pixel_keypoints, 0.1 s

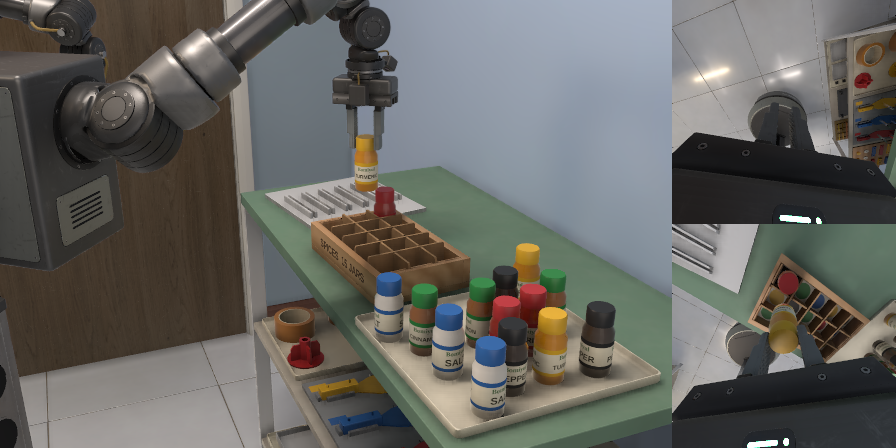R 55 -152 1410, 2 93 36, 93 11 -34, 36. L -517 -156 1647, 2 93 37, 99 4 -15, 16. Base. Camera 1375, -2 -93 -36

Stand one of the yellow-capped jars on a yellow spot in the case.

R523280511511374510536376512 L254309500 B500500500
